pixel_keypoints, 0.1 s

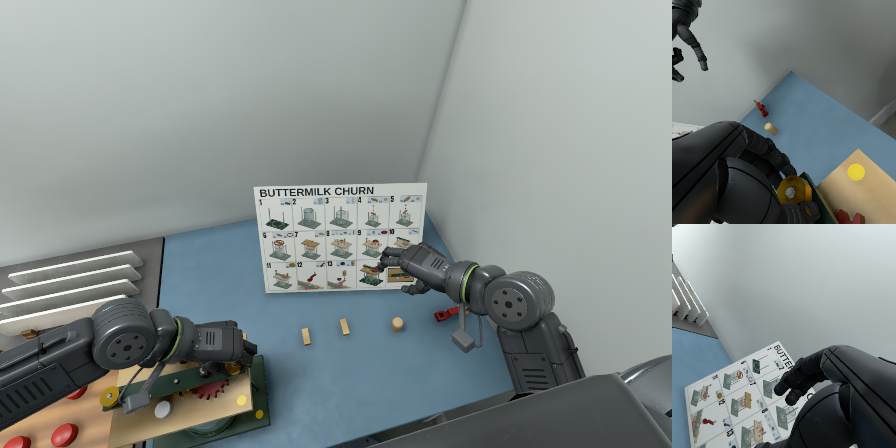R 105 94 563, -32 34 88, -68 -73 3, 42, tips 13 12 105, 20 67 106, 5 66 105, -8 34 55, -18 33 50. L -178 243 552, 0 62 78, -98 16 -13, 24, tips 21 -21 105, 19 -58 106, 5 -56 105, -8 -33 49, -18 -34 44. Base. Camera 808, 0 -62 -79

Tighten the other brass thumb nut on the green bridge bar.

R598554500571599500545557500t500500500i500500500r500500500l499500499 L377672501384717492412695510t498505500i500495500m500494500r500500501l500500500 B500500500
